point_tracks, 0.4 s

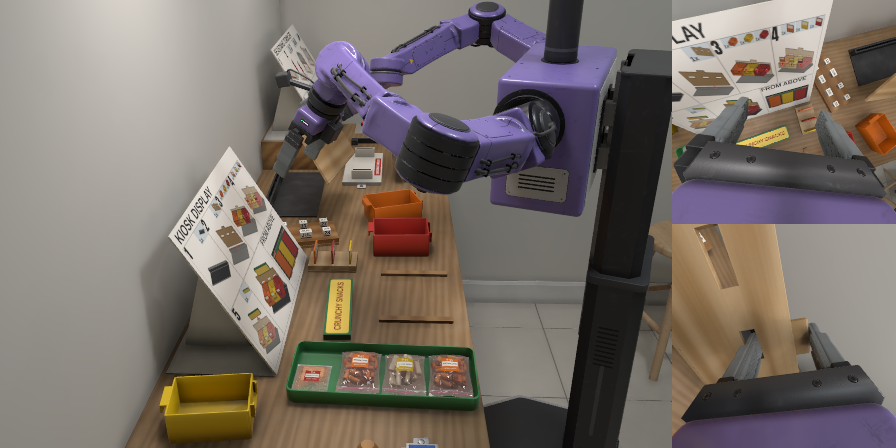R -55 -266 1655, -83 42 37, -51 -84 -19, 64. L -74 -122 1279, -41 68 61, 51 -38 77, 94. Base. Camera 725, -3 -90 -43
0: (353.8, 90.0, 1.611)
1: (321.5, 129.1, 1.663)
2: (303.7, 99.2, 1.647)
10: (321.2, 108.9, 1.206)
11: (312.2, 149.6, 1.323)
12: (279.0, 168.4, 1.235)
base: (0.000, 0.000, 0.000)

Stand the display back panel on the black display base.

0: (334.9, 102.9, 1.635)
1: (290.7, 126.0, 1.671)
2: (283.8, 96.6, 1.643)
